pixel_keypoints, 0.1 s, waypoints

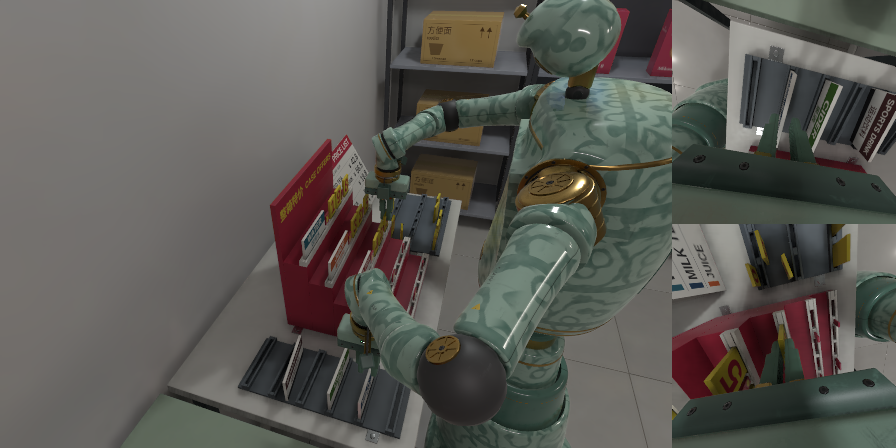R 139 -25 1158, 4 81 58, 94 16 -29, 5. L 65 291 843, 3 82 58, -94 -16 29, 16. Base. Camera 824, -3 -81 -58

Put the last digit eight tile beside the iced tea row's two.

R550429500542484501555487499 L531654500522710501539716501 B500500500
